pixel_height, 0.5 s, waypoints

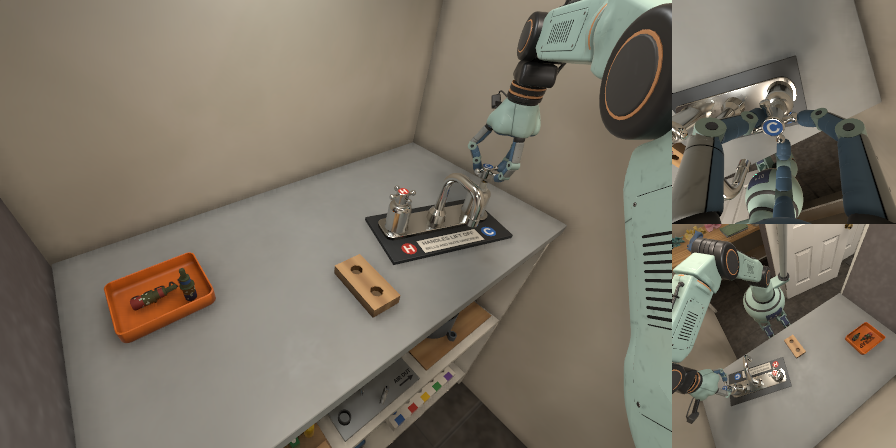R 358 352 621, 0 100 0, 89 0 -45, 39, tips 0 -31 147, 23 12 145, -22 12 146. Base. Camera 490, 3 64 77, 100 -5 0

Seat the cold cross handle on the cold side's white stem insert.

R493172131501501500485t500516494i493488496m506489496 B499500500
